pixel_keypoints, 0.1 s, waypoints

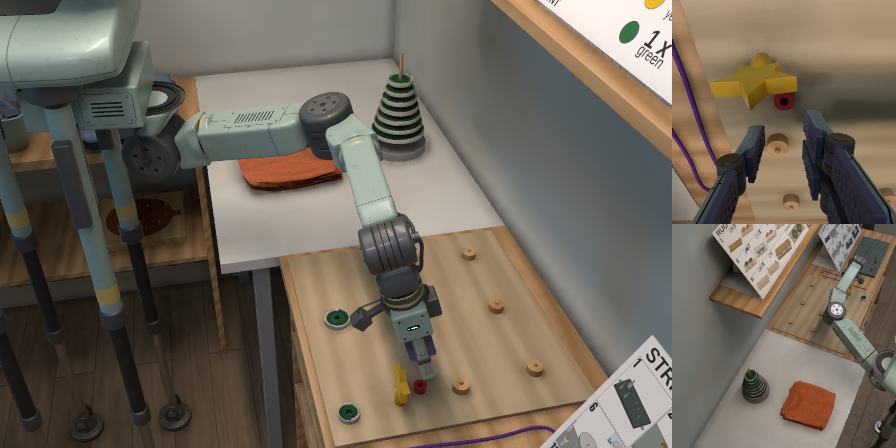R 139 213 1125, 28 75 61, -13 -60 79, 31. Base. Camera 1728, 0 -80 -60

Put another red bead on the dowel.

R570632508590726507582689507 B500500500
